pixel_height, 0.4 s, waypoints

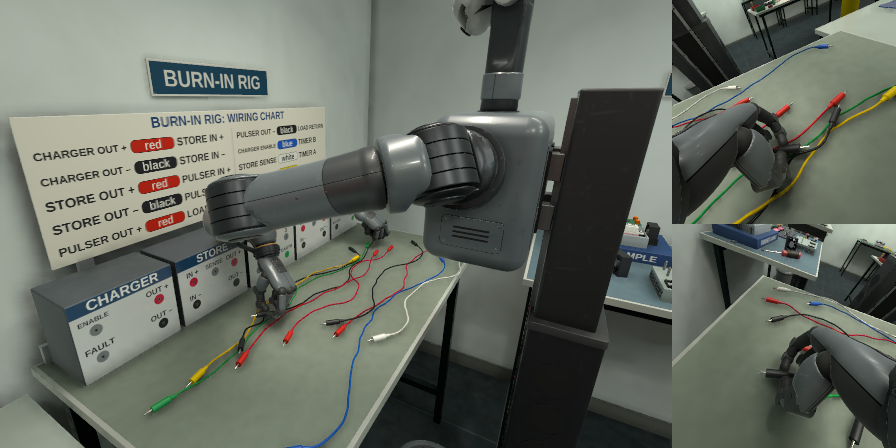R 146 478 1218, 9 94 33, 80 13 -58, 0, tips 16 34 107, 25 55 108, 6 45 63, -13 42 57. L -161 480 722, -27 94 -19, -83 -13 54, 0, tips 15 -37 106, 25 -57 108, 6 -45 64, -13 -42 57. Base. Camera 495, 0 33 94, 100 0 0

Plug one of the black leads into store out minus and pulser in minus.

R375235022500500500501t503506497i500493496m500500500r500501499 L266313021t505486493i499514491m500500500r500500500 B500500500
